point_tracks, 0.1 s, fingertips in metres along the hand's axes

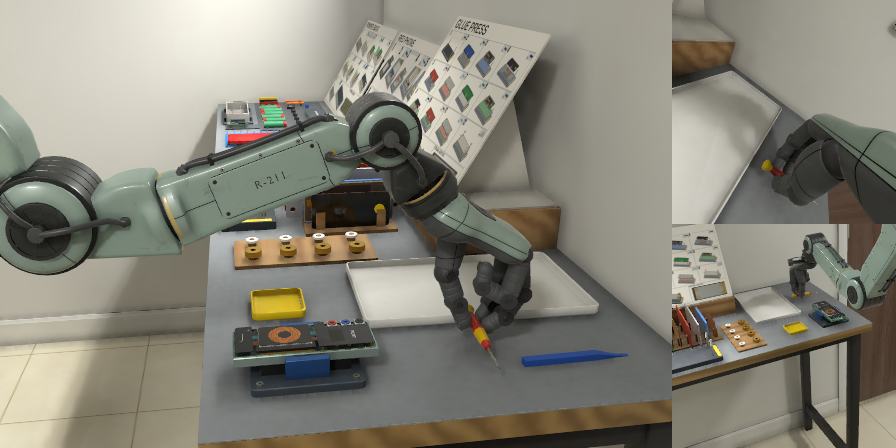R 167 108 812, 0 94 35, 99 -4 11, 7, tips 20 41 148, 31 67 150, 8 68 149, -14 51 68. Base. Camera 425, 0 -94 -35
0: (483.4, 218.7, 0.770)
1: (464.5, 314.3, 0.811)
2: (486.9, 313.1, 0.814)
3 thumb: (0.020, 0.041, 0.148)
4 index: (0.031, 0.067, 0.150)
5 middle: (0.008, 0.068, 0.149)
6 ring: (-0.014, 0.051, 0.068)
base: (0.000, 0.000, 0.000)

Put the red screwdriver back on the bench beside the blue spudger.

0: (484.4, 208.8, 0.766)
1: (468.2, 305.2, 0.807)
2: (484.7, 304.4, 0.809)
3 thumb: (0.021, 0.051, 0.145)
4 index: (0.030, 0.063, 0.148)
5 middle: (0.008, 0.063, 0.147)
6 ring: (-0.014, 0.051, 0.067)
base: (0.000, 0.000, -0.001)
